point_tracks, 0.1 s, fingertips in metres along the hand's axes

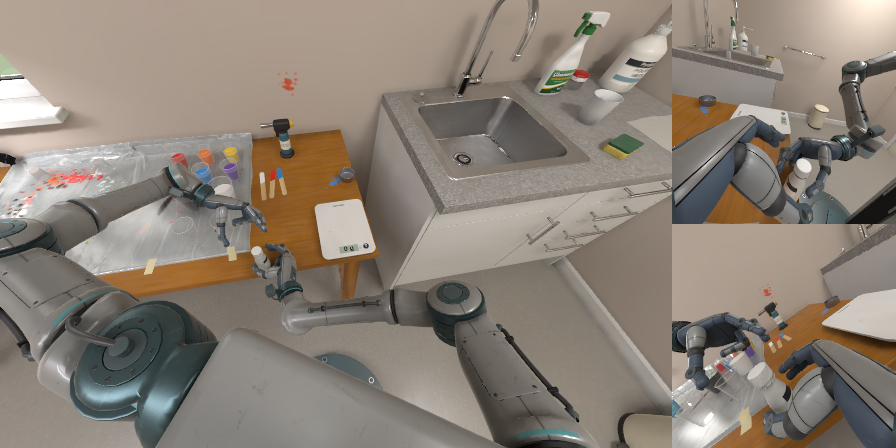R -211 97 710, -86 -17 48, 43 -75 51, 54, tips 15 13 122, 24 82 123, 6 82 123, -9 31 79, -18 32 70. L -248 29 668, 34 93 12, -90 36 -24, 89, tips 15 5 122, 24 -99 121, 7 -100 123, -8 -31 79, -18 -32 70. Camera 1455, 0 -56 -83
0: (294.5, 266.7, 0.652)
1: (254.7, 267.0, 0.691)
2: (269.6, 246.1, 0.729)
3 thumb: (0.015, 0.013, 0.122)
4 index: (0.024, 0.082, 0.123)
5 middle: (0.006, 0.082, 0.123)
6 ring: (-0.009, 0.031, 0.079)
7 little: (-0.018, 0.032, 0.070)
10: (227.2, 192.1, 0.653)
11: (224.2, 241.3, 0.654)
12: (263.8, 226.6, 0.681)
13 thumb: (0.015, 0.005, 0.122)
14 index: (0.024, -0.099, 0.121)
15 middle: (0.007, -0.100, 0.123)
16 ring: (-0.008, -0.031, 0.079)
17 little: (-0.018, -0.032, 0.070)

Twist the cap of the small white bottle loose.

0: (294.5, 266.8, 0.652)
1: (254.7, 267.1, 0.691)
2: (269.6, 246.2, 0.729)
3 thumb: (0.015, 0.012, 0.122)
4 index: (0.024, 0.082, 0.124)
5 middle: (0.006, 0.083, 0.123)
6 ring: (-0.009, 0.031, 0.078)
7 little: (-0.017, 0.033, 0.070)
10: (219.1, 197.4, 0.666)
11: (225.7, 245.2, 0.653)
12: (261.6, 223.4, 0.693)
15 middle: (0.006, -0.100, 0.123)
16 ring: (-0.009, -0.031, 0.078)
